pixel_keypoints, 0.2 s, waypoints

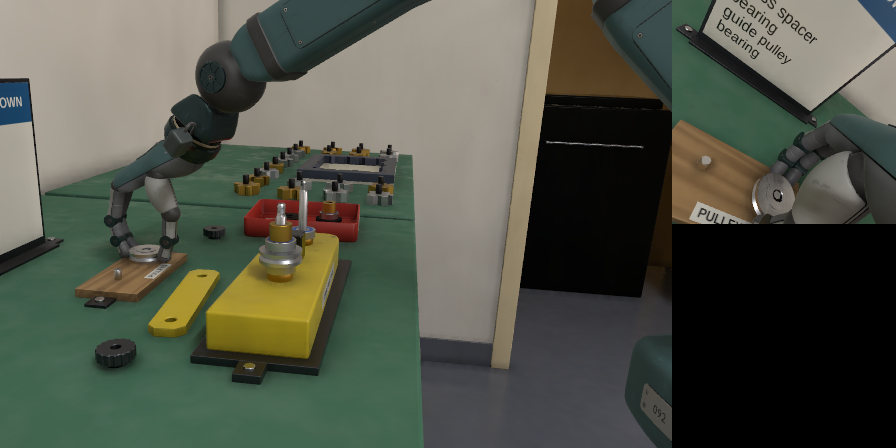R -232 29 692, -4 96 26, -92 -13 36, 38, tips 16 21 124, 24 73 126, 7 75 126. Camera 245, 4 -96 -26

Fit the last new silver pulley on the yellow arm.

R306388500325537505299530495t500514497i499491498m500492498
